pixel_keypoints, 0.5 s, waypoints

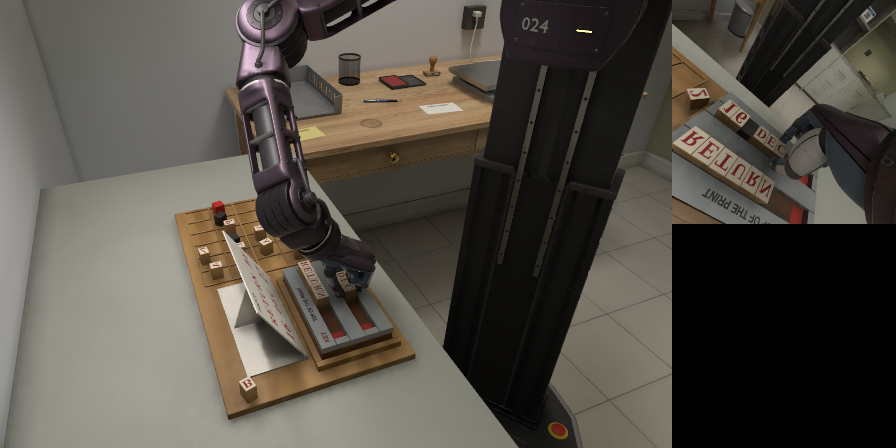R 21 100 799, 0 83 55, 93 -20 30, 11, tips 12 23 104, 13 55 105, 6 38 53, -8 35 47, -18 35 43. Base. Camera 591, 0 -83 -56

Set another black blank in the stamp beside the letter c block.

R505470497493572497513563500t500497500i500502500m500499507r500499505l500498504 B500500500
